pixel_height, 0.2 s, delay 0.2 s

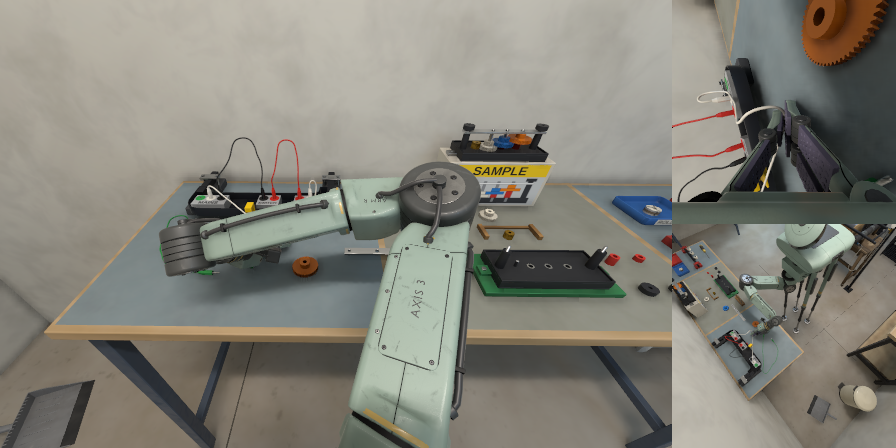R -129 419 482, 38 56 74, -26 83 -49, 1. Base. Head 0 38. Camera 441, 0 61 79, 100 0 0

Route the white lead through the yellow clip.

R286231022496478501499
